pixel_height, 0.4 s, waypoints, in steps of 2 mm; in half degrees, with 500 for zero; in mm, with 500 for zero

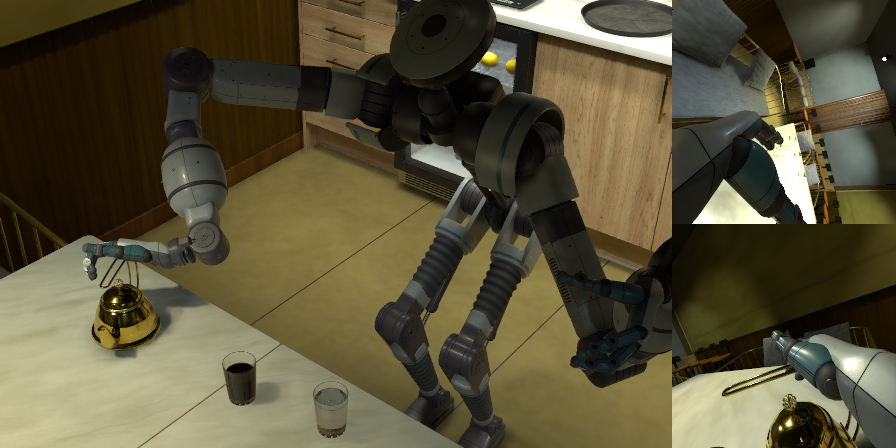R -532 1184 1602, -62 52 -58, -77 -31 56, 0, tips 84 118 99, 33 101 129, 7 105 137. L 368 915 1145, -99 -11 -10, -5 -38 92, 119, tips 21 14 152, 30 -130 154, 6 -130 154. Camera 2050, -1 54 84, 100 2 0

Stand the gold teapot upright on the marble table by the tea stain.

R100284435500500500500t501500499i500500500m500500500 L575316568t500500500
